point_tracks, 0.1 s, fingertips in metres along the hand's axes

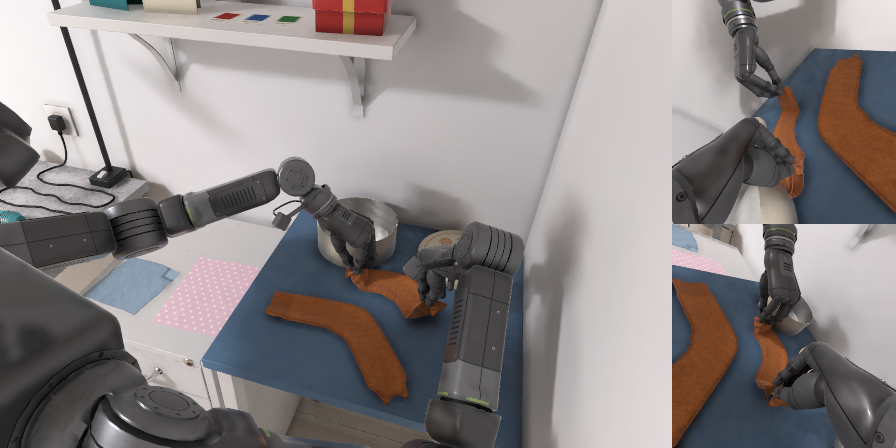R 166 130 845, -1 79 62, -26 -60 76, 0, tips 15 39 125, 22 50 126, 5 50 126, -13 47 122, -27 49 110. L 41 86 947, 14 77 62, -90 -15 40, 0, tips 13 -38 125, 21 -50 125, 4 -51 125, -13 -47 122, -27 -49 110. Base. Camera 681, 0 -80 -60
0: (437.3, 244.8, 0.771)
1: (429.7, 299.5, 0.838)
2: (425.1, 291.5, 0.853)
3 thumb: (0.015, 0.039, 0.125)
4 index: (0.022, 0.050, 0.126)
5 middle: (0.005, 0.050, 0.126)
6 ring: (-0.013, 0.047, 0.122)
7 little: (-0.027, 0.049, 0.110)
10: (347.9, 219.6, 0.873)
11: (350.9, 265.1, 0.951)
12: (360.1, 267.0, 0.943)
13 thumb: (0.013, -0.038, 0.125)
14 index: (0.021, -0.050, 0.125)
15 middle: (0.004, -0.051, 0.125)
16 ring: (-0.013, -0.047, 0.122)
17 little: (-0.027, -0.049, 0.110)
base: (0.000, 0.000, 0.000)

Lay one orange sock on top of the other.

0: (437.4, 245.1, 0.772)
1: (429.7, 299.7, 0.838)
2: (425.1, 291.7, 0.853)
3 thumb: (0.017, 0.058, 0.118)
4 index: (0.021, 0.041, 0.122)
5 middle: (0.005, 0.044, 0.123)
10: (347.1, 229.5, 0.871)
11: (350.7, 272.8, 0.952)
12: (359.8, 274.8, 0.944)
13 thumb: (0.016, -0.048, 0.122)
14 index: (0.020, -0.044, 0.123)
15 middle: (0.004, -0.048, 0.124)
17 little: (-0.027, -0.049, 0.109)
